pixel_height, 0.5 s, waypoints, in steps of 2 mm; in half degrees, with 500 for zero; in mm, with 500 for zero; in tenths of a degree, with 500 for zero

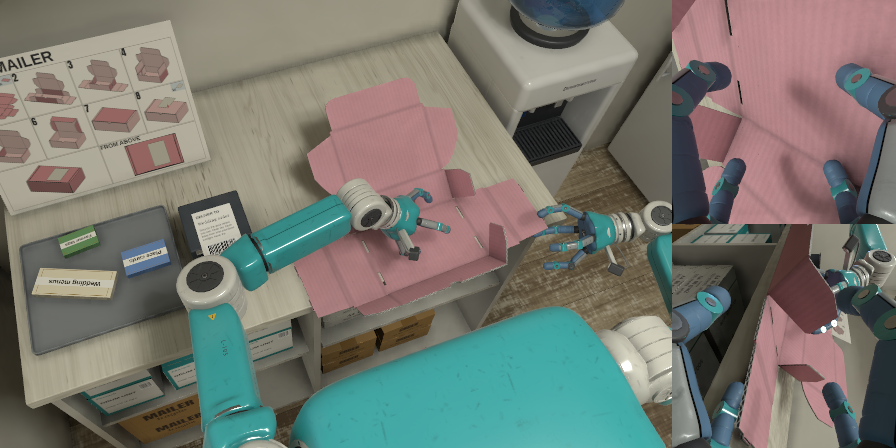R 442 1002 586, -98 15 -12, -19 -69 70, 93, tips 0 -53 123, 53 0 124, 0 53 123, -53 0 124. L 196 1001 616, 62 73 26, -21 49 -85, 91, tips 0 52 123, 53 0 123, 0 -53 123, -54 0 123. Base. Camera 1901, 2 85 52, 100 -2 0

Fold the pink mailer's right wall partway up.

R534214493502490487499t500501500i500500500m500500500r500500499 L420227447500500501515t500514498i500500500m500500500r496500500 B500500500
